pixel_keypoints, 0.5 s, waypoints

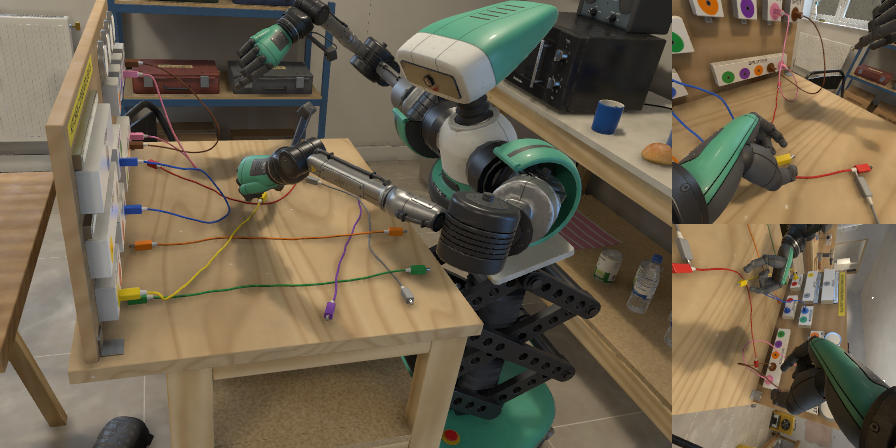R -204 -315 1294, -76 52 39, -11 49 -86, 18, tips 15 24 124, 15 70 125, 6 43 74, -10 40 66, -21 39 59. L -140 -79 1178, 7 32 94, 98 17 -13, 18, tips 15 -24 124, 15 -70 125, 7 -44 74, -10 -40 66, -21 -39 59. Base. Camera 569, 9 -86 -50

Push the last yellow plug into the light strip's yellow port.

R447234500409281502405290498t500500500i499500500m500500500r500500500l500501499 L405418506430455503416453504t500495500i500504500m500500500r500500500l500500500 B500500500
